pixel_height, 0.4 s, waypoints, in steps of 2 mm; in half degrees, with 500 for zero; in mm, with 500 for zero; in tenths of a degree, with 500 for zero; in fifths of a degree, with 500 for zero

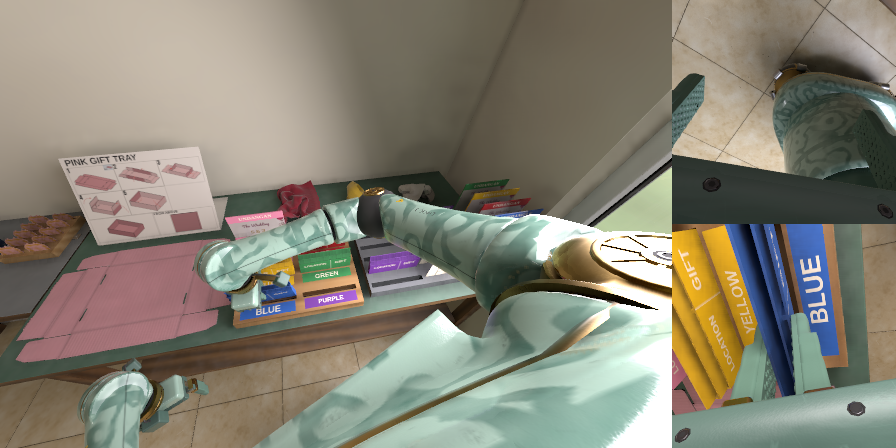R -190 538 251, 1 98 21, 18 21 -96, 13. L -383 699 35, 0 100 0, 85 0 53, 110. Base. Head -32 48. Camera 1434, 0 74 67, 100 0 0

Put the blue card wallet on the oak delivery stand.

R260294443500500500497 L177405368 B500500500
